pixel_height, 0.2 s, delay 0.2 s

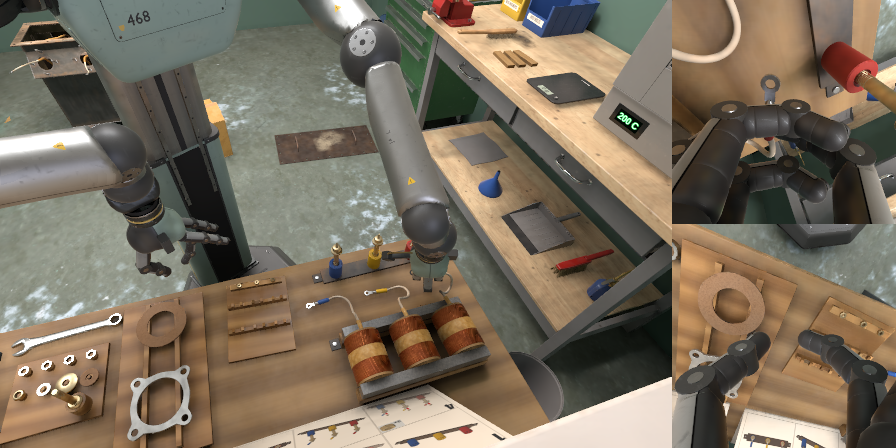R -305 606 395, 0 100 0, 74 0 67, 22, tips 0 -20 145, 23 102 129, 0 19 146, -23 102 129. L 228 701 454, 20 93 31, 7 -33 94, 1, tips 0 -1 133, 23 22 97, 0 -20 134, -23 22 98. Base. Camera 762, 2 77 64, 100 -3 0

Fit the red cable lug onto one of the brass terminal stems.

R174263156t500500500i500500500m500500500r500500500 L427259088511528500499t500487487i500500501m500520491r500500501 B500500500
